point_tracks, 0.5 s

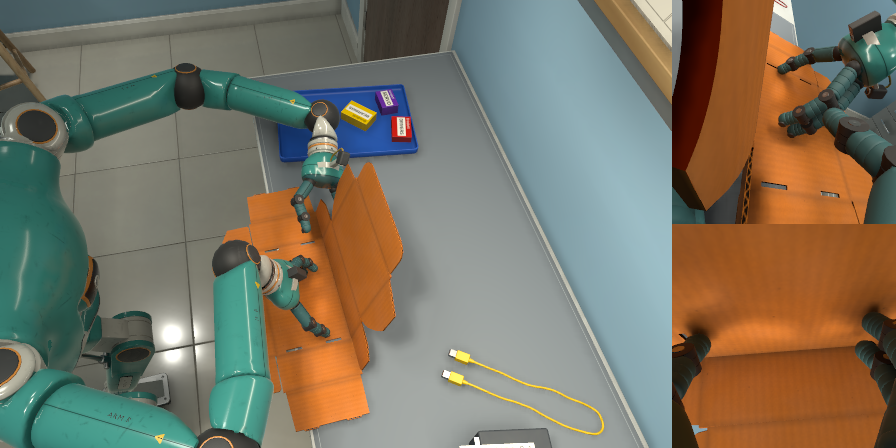R -39 139 1074, 48 34 81, -26 -83 50, 112, tips 0 -65 146, 12 65 146, -12 63 146. L -22 7 1099, 3 95 -31, -87 -14 -48, 56, tips 0 38 146, 12 -37 147, -12 -33 146. Base. Camera 991, 1 -56 -83
0: (277.4, 281.5, 0.977)
1: (322.6, 331.0, 1.041)
2: (305.7, 267.3, 1.107)
3: (0.000, -0.065, 0.146)
4: (0.012, 0.065, 0.146)
5: (-0.012, 0.063, 0.146)
10: (322.2, 168.5, 1.137)
11: (305.5, 224.0, 1.081)
12: (340.7, 229.3, 1.117)
13: (0.000, 0.038, 0.146)
14: (0.012, -0.037, 0.147)
15: (-0.012, -0.033, 0.146)
base: (0.000, 0.000, 0.000)

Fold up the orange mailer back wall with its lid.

0: (280.4, 287.4, 0.990)
1: (322.7, 331.9, 1.060)
2: (307.8, 275.3, 1.117)
3: (0.000, -0.056, 0.148)
4: (0.012, 0.058, 0.148)
10: (335.8, 170.9, 1.175)
11: (314.0, 223.9, 1.125)
12: (352.7, 228.3, 1.139)
14: (0.012, -0.037, 0.146)
15: (-0.012, -0.036, 0.146)
